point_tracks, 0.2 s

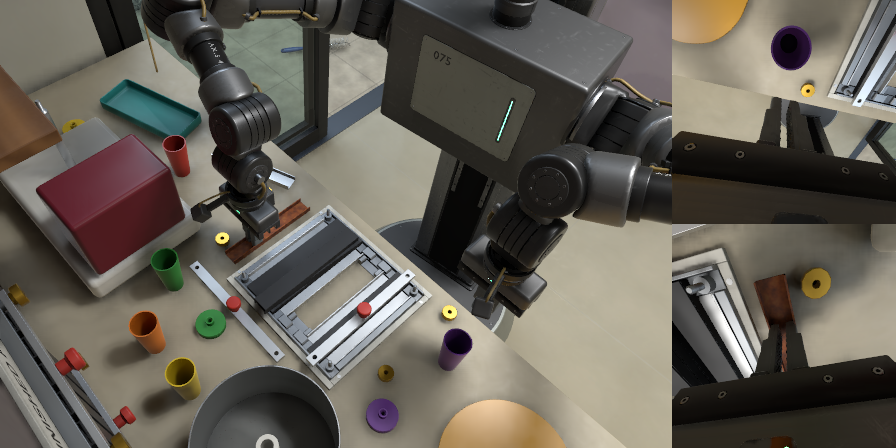R -154 25 1041, -3 58 82, -68 -61 40, 7. L 229 126 854, -3 57 82, -69 -60 40, 8. Base. Camera 886, 3 -58 -82
0: (246.8, 197.1, 0.943)
1: (257.7, 240.9, 1.035)
2: (248.6, 231.9, 1.046)
10: (504.9, 265.1, 0.756)
11: (475.7, 298.9, 0.860)
12: (490.4, 311.1, 0.848)
base: (0.000, 0.000, 0.000)

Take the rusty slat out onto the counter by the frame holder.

0: (246.9, 197.6, 0.943)
1: (256.9, 240.5, 1.037)
2: (249.5, 233.1, 1.046)
10: (505.1, 265.3, 0.756)
11: (475.7, 298.8, 0.860)
12: (490.7, 311.4, 0.848)
